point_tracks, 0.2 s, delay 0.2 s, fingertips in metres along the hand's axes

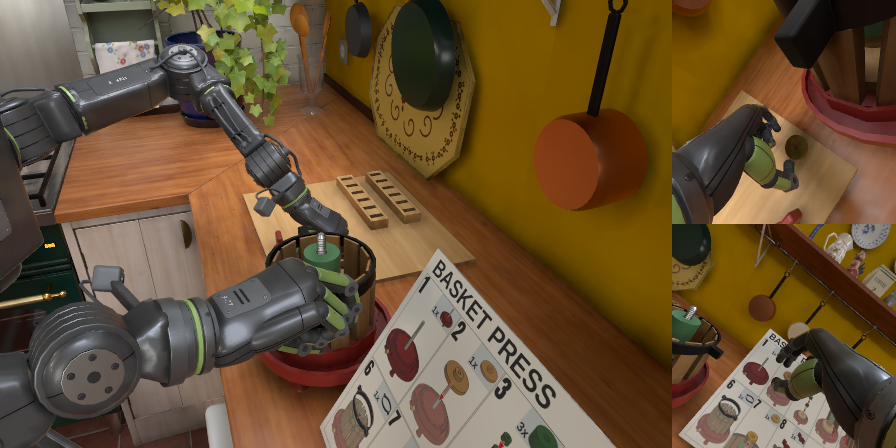R -8 103 498, 55 49 68, 65 -76 2, 23, tips 15 28 125, 24 65 126, 6 66 126, -10 40 66, -22 39 59. L -20 82 953, -2 86 51, -99 -9 11, 32, tips 16 -15 108, 16 -79 109, 6 -44 74, -10 -40 66, -22 -39 60. Base. Camera 1502, -1 -86 -51
0: (245.7, 276.2, 0.416)
1: (312.7, 343.6, 0.497)
2: (341.2, 310.4, 0.498)
3 thumb: (0.015, 0.028, 0.125)
4 index: (0.024, 0.065, 0.126)
5 middle: (0.006, 0.066, 0.126)
6 ring: (-0.010, 0.040, 0.066)
7 little: (-0.022, 0.039, 0.059)
10: (324.9, 211.1, 0.891)
11: (311.0, 265.2, 0.955)
12: (338.0, 267.9, 0.950)
13 thumb: (0.016, -0.015, 0.108)
14 index: (0.016, -0.079, 0.109)
15 middle: (0.006, -0.044, 0.074)
16 ring: (-0.010, -0.040, 0.066)
17 little: (-0.022, -0.039, 0.060)
base: (0.000, 0.000, 0.000)

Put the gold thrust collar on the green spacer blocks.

0: (245.7, 276.4, 0.416)
1: (312.6, 343.9, 0.497)
2: (341.4, 310.3, 0.498)
4 index: (0.024, 0.066, 0.126)
7 little: (-0.022, 0.039, 0.060)
10: (323.9, 215.2, 0.892)
11: (310.0, 269.0, 0.956)
12: (337.1, 271.7, 0.950)
15 middle: (0.006, -0.043, 0.075)
17 little: (-0.021, -0.039, 0.060)
base: (0.000, 0.000, -0.001)
